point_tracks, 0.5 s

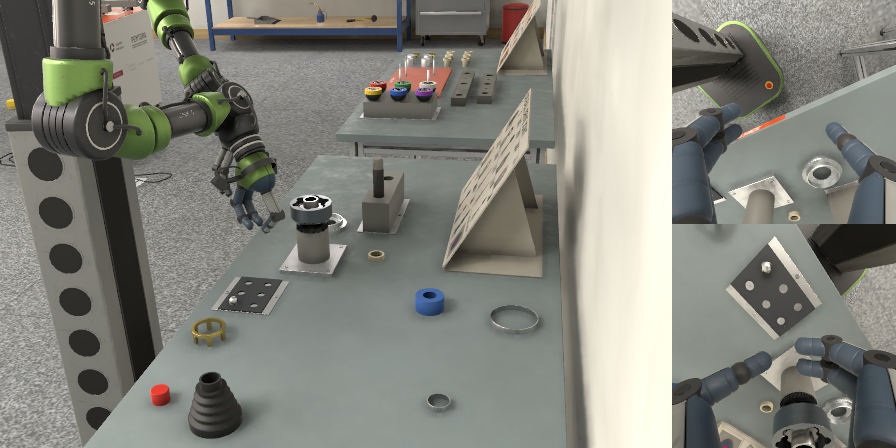R -143 11 1413, 5 91 41, -65 -28 70, 21, tips 0 -20 129, 12 18 131, -12 18 131. L -210 -96 1704, 5 91 41, 72 -31 62, 87, tips 0 53 145, 12 -51 147, -12 -51 147. Base. Camera 706, -5 -91 -41
0: (253.6, 169.2, 1.364)
1: (265.8, 232.1, 1.398)
2: (253.2, 225.9, 1.427)
3: (0.000, -0.020, 0.129)
4: (0.012, 0.018, 0.131)
5: (-0.012, 0.018, 0.131)
10: (237.7, 130.3, 1.655)
11: (261.2, 174.6, 1.738)
12: (223.8, 187.7, 1.671)
13: (0.000, 0.053, 0.145)
14: (0.012, -0.051, 0.147)
15: (-0.012, -0.051, 0.147)
base: (0.000, 0.000, 0.000)

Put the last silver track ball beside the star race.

0: (224.4, 224.2, 1.329)
1: (237.7, 287.2, 1.365)
2: (225.3, 279.6, 1.393)
3: (0.000, -0.020, 0.130)
4: (0.012, 0.019, 0.130)
10: (237.8, 130.3, 1.655)
11: (261.3, 174.5, 1.738)
12: (223.8, 187.7, 1.671)
14: (0.012, -0.052, 0.147)
15: (-0.012, -0.052, 0.147)
